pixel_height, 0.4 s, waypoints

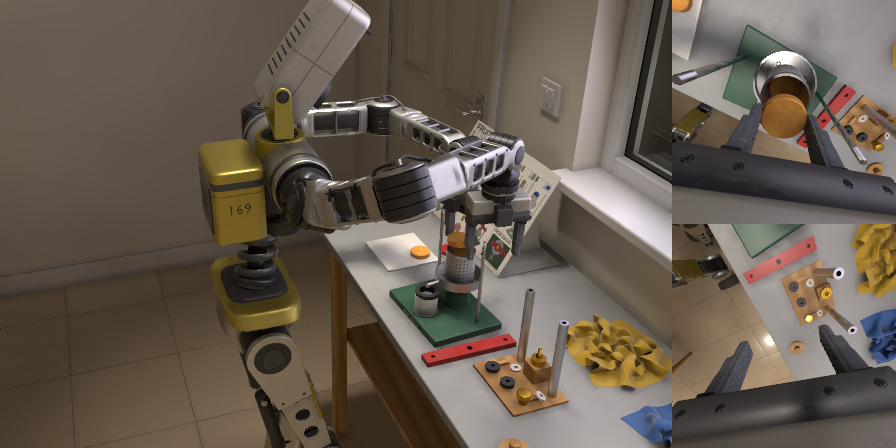R 297 753 1256, 0 100 0, 99 0 13, 80. L 278 865 1512, 0 100 0, 61 0 -79, 50. Base. Camera 1074, 0 48 88, 100 1 0

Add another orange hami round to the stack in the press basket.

R492250322500500500500 L461242187500498500499 B500500500
